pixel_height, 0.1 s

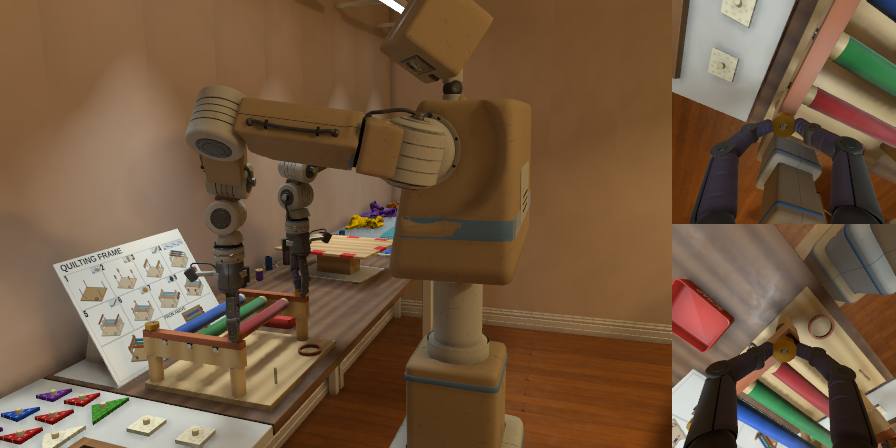R -100 403 1307, 1 100 0, 36 0 -93, 20, tips 0 -18 145, 0 18 146. L -212 402 1029, 0 100 0, -11 0 99, 20, tips 0 18 144, 0 -19 145. Base. Camera 548, -1 18 98, 100 3 0

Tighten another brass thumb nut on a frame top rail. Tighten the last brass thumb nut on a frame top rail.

R299288147501505501485t500537477i500449461 L233331147501507501485t500465479i500550463 B500500500
